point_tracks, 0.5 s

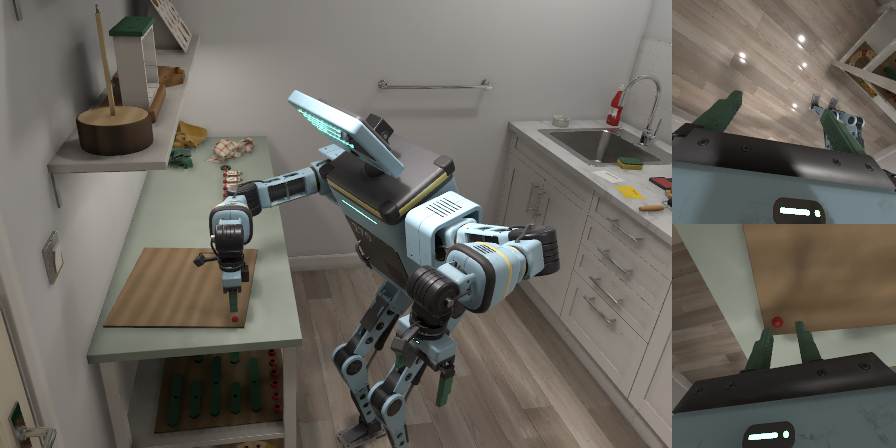R -280 217 1535, -4 88 48, -17 -48 86, 32. L 163 301 1081, -3 88 47, -55 -41 73, 110. Base. Camera 977, 4 -88 -47
0: (230.4, 265.5, 1.477)
1: (232.9, 308.1, 1.512)
2: (232.7, 296.7, 1.557)
10: (426.2, 329.3, 1.025)
11: (398.1, 359.1, 1.129)
12: (442.5, 400.2, 1.034)
base: (0.000, 0.000, 0.000)

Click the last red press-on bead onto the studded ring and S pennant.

0: (230.8, 271.8, 1.474)
1: (233.0, 314.5, 1.508)
2: (232.9, 302.9, 1.553)
10: (426.2, 328.7, 1.025)
11: (398.0, 358.5, 1.129)
12: (442.4, 399.6, 1.034)
